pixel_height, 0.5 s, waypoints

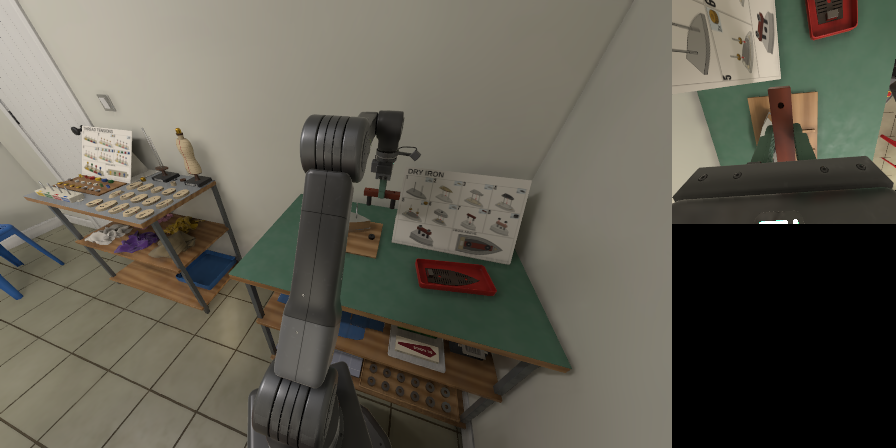R 162 382 700, 0 100 -1, -28 -1 -96, 25. Camera 603, 0 60 80, 100 0 0

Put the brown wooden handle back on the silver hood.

R348185207501501501475
